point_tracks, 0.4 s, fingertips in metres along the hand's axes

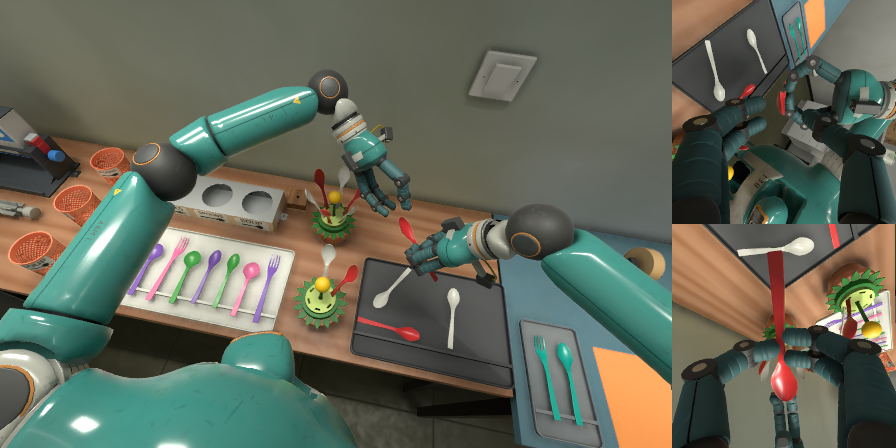R 161 53 587, -40 18 90, -72 54 -43, 2, tips 0 -12 130, 12 7 131, -12 7 130. L 112 -37 568, 54 81 23, 46 -6 -89, 36, tips 0 27 145, 12 -26 147, -12 -26 147. Base. Camera 1588, 5 -54 -84
0: (465.2, 242.2, 0.480)
1: (420.1, 246.5, 0.592)
2: (413.3, 253.0, 0.583)
3 thumb: (0.000, -0.012, 0.130)
4 index: (0.012, 0.007, 0.131)
5 middle: (-0.012, 0.007, 0.130)
10: (361.1, 148.9, 0.541)
11: (403.8, 201.7, 0.544)
12: (385.2, 205.1, 0.593)
13 thumb: (0.000, 0.027, 0.145)
14 index: (0.012, -0.026, 0.147)
15 middle: (-0.012, -0.026, 0.147)
base: (0.000, 0.000, 0.000)

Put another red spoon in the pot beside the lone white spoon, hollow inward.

0: (465.1, 241.8, 0.479)
1: (419.4, 246.5, 0.591)
2: (413.3, 252.4, 0.582)
3 thumb: (0.000, -0.007, 0.126)
4 index: (0.012, 0.001, 0.128)
5 middle: (-0.012, 0.004, 0.128)
10: (360.9, 150.7, 0.542)
11: (404.5, 202.6, 0.544)
12: (385.8, 206.3, 0.594)
